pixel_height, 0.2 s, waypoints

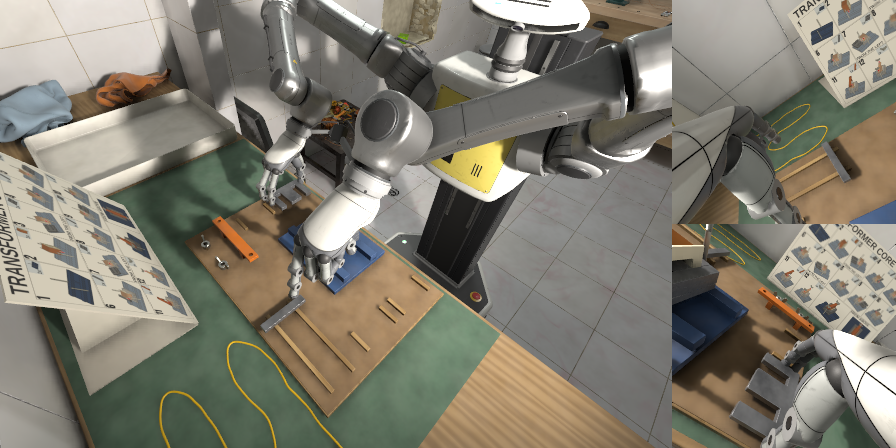R -114 569 638, -1 100 -1, -72 -1 -69, 89, tips 10 -2 134, 26 103 135, 7 104 135, -11 44 66. L -9 421 294, 0 100 0, 68 0 73, 71, tips 9 8 134, 16 -111 134, 7 -47 80, -11 -43 71. Base. Camera 602, 2 74 68, 100 -3 0

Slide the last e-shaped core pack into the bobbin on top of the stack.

R285189033500500500485t503550494i498474500m499475497r500501497 L322266180500500500501t500500500i500500500m500500500r500500500 B500500500
